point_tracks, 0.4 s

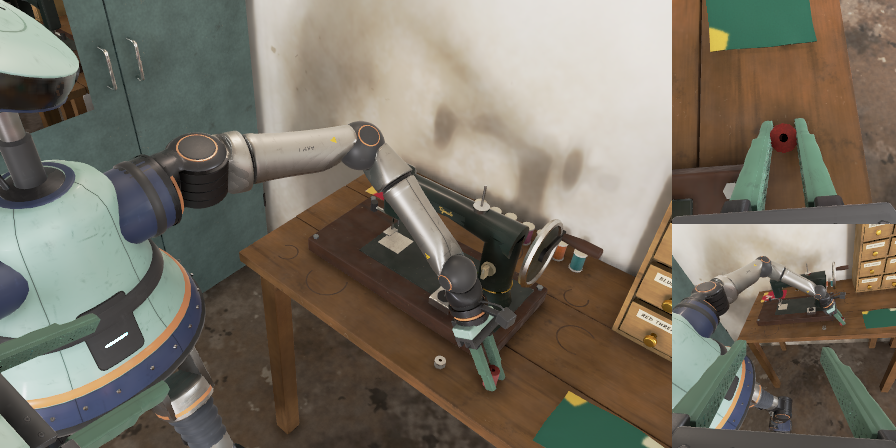R -191 119 501, 42 -17 89, 76 61 -24, 80. L 297 290 1077, 37 89 29, -68 46 -56, 22. Camera 928, 0 -78 -63
0: (-15.2, 426.6, 0.394)
1: (79.5, 322.5, 0.513)
2: (156.1, 398.3, 0.489)
10: (474.3, 324.2, 1.042)
11: (487.2, 384.5, 1.065)
12: (499.0, 370.6, 1.089)

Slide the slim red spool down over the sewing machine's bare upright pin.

0: (-15.3, 426.2, 0.394)
1: (79.5, 322.3, 0.513)
2: (156.0, 398.0, 0.489)
10: (475.5, 314.6, 1.029)
11: (491.8, 372.1, 1.058)
12: (497.4, 365.5, 1.069)
